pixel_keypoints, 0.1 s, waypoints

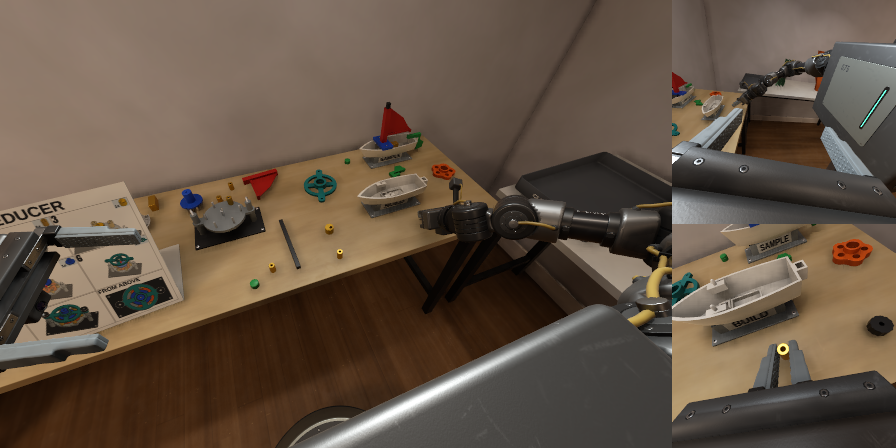R 263 -30 787, -16 -12 98, 98 -16 14, 15. L -236 62 277, 97 -4 24, 18 77 -61, 110. Base. Camera 618, 0 -66 -75

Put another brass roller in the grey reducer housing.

R594470446566470452572467452 L133605499
